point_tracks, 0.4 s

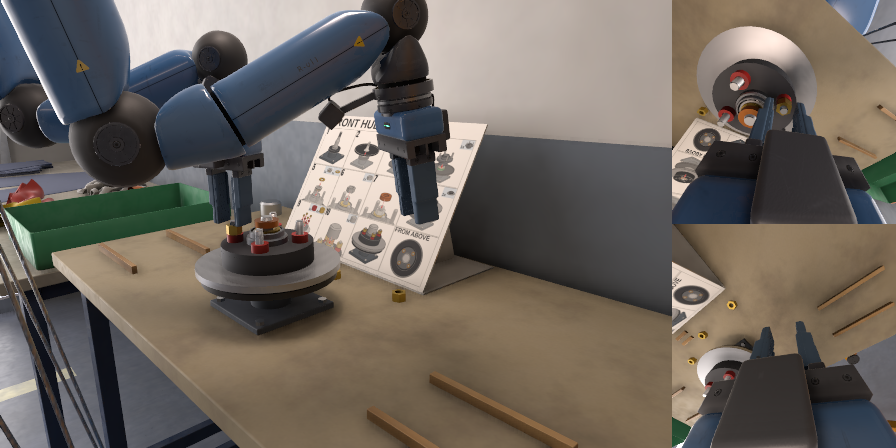R 102 -20 650, 17 94 30, 27 25 -93, 34. L -155 -13 787, 2 96 27, -87 -11 48, 30. Base. Camera 341, -2 -96 -26
0: (404.7, 109.8, 0.614)
1: (408.6, 202.5, 0.675)
2: (426.8, 212.1, 0.625)
10: (225.0, 133.6, 0.754)
11: (218.5, 212.7, 0.799)
12: (244.5, 216.2, 0.775)
base: (0.000, 0.000, 0.000)

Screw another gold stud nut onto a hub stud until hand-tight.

0: (404.6, 109.7, 0.613)
1: (408.6, 202.4, 0.675)
2: (426.7, 212.0, 0.625)
10: (224.0, 118.6, 0.747)
11: (216.8, 199.2, 0.791)
12: (243.0, 202.6, 0.767)
